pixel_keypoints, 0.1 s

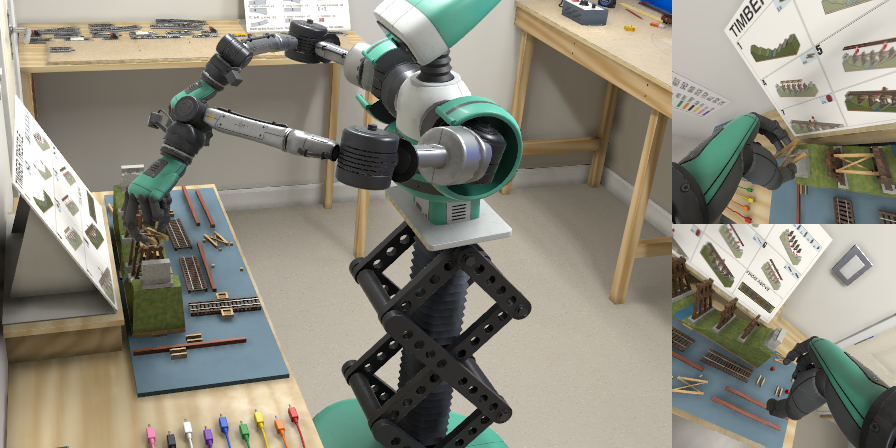R -325 -182 2024, -6 89 45, -96 8 -27, 39, tips 15 10 125, 15 84 125, 6 44 74, -10 40 66, -22 39 60. L -330 13 1639, 2 92 39, 71 -29 64, 27, tips 15 -27 124, 24 -69 125, 6 -68 125, -10 -41 60, -22 -40 54. Base. Camera 981, 6 -89 -46

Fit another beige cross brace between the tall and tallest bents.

R352298500367374500337377499t500499500i500500500m500500499r500500500l500500500 L307391532320481525305487534t501495499i500502500m500502499r500500500l500500501 B500500500
